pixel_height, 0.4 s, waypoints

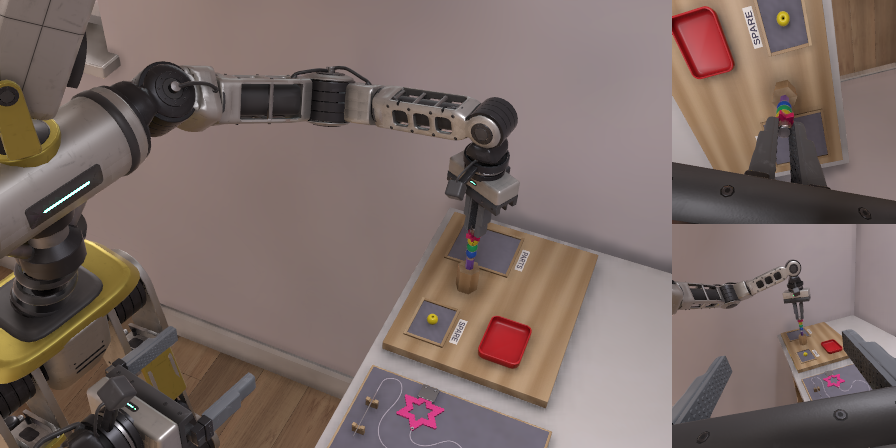R -147 760 593, 60 8 80, 80 -5 -59, 110. L 232 947 1021, 0 100 0, -61 0 79, 13. Base. Camera 1118, 0 68 73, 100 0 0

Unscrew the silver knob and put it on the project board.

R204361359 L475224171499388500496 B500500500
